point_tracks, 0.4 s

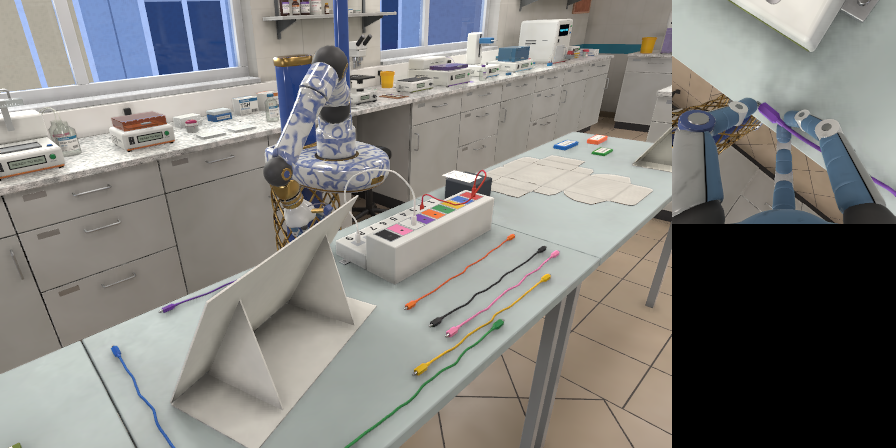R -65 50 1248, 32 72 61, -69 62 -37, 23, tips 0 -42 146, 7 4 147, -7 4 146. Base. Camera 593, -4 -90 -42
0: (296.7, 209.4, 1.175)
1: (317.8, 235.6, 1.256)
2: (307.0, 245.2, 1.241)
3: (0.000, -0.042, 0.146)
4: (0.007, 0.004, 0.147)
5: (-0.007, 0.004, 0.146)
base: (0.000, 0.000, 0.000)

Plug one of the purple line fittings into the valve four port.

0: (282.8, 219.8, 1.159)
1: (314.5, 230.7, 1.245)
2: (306.9, 243.6, 1.241)
3: (0.000, -0.043, 0.147)
5: (-0.007, 0.004, 0.147)
